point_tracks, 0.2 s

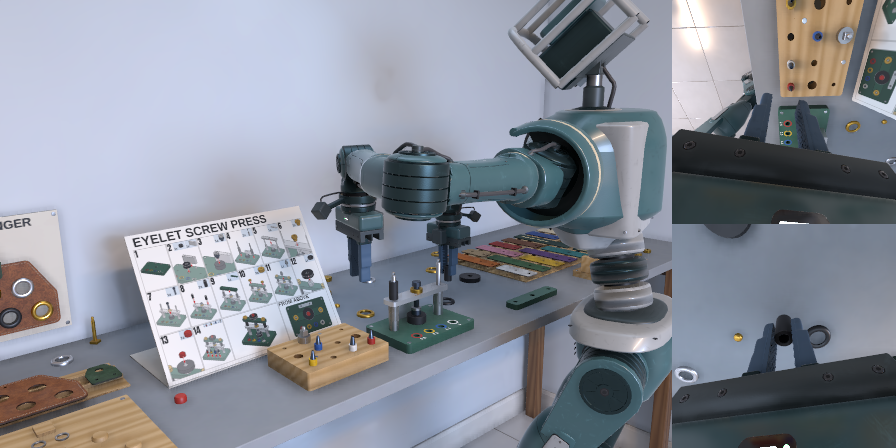R 292 119 1589, 4 98 22, 62 15 -77, 19. L 45 91 1148, 4 97 23, -40 -20 89, 29. Base. Camera 540, -3 -97 -22
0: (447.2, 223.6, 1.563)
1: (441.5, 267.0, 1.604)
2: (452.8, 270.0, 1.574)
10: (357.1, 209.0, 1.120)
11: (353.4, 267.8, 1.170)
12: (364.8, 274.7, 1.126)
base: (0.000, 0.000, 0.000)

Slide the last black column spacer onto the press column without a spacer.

0: (445.4, 215.5, 1.522)
1: (442.4, 260.9, 1.556)
2: (448.4, 262.5, 1.541)
10: (357.1, 209.0, 1.120)
11: (353.4, 267.8, 1.170)
12: (364.7, 274.8, 1.126)
